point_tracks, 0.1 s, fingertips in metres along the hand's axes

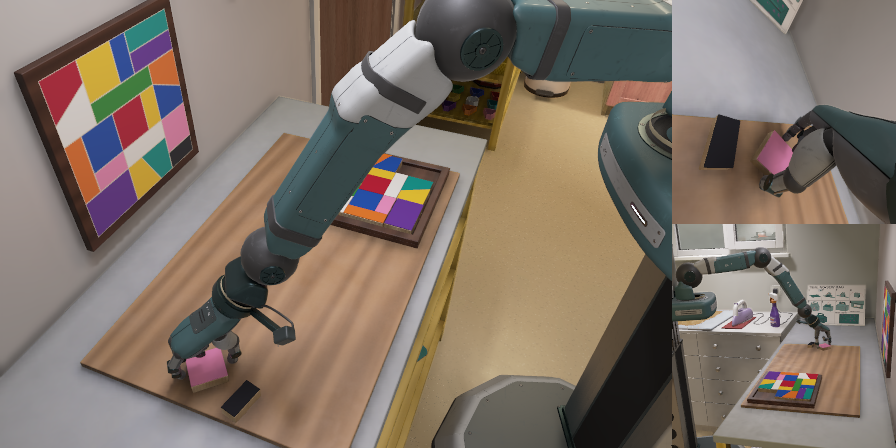R -196 213 833, -5 64 76, -93 24 -27, 42, tips 15 8 124, 15 86 125, 6 44 74. Base. Camera 746, 0 -75 -66
0: (193.6, 323.7, 0.741)
1: (225.4, 357.5, 0.841)
2: (184.6, 370.2, 0.825)
3 thumb: (0.015, 0.008, 0.124)
4 index: (0.015, 0.086, 0.125)
5 middle: (0.006, 0.044, 0.074)
base: (0.000, 0.000, 0.000)

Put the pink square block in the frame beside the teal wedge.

0: (193.3, 324.2, 0.741)
1: (224.7, 358.0, 0.841)
2: (184.6, 370.4, 0.825)
3 thumb: (0.015, 0.010, 0.124)
4 index: (0.015, 0.083, 0.125)
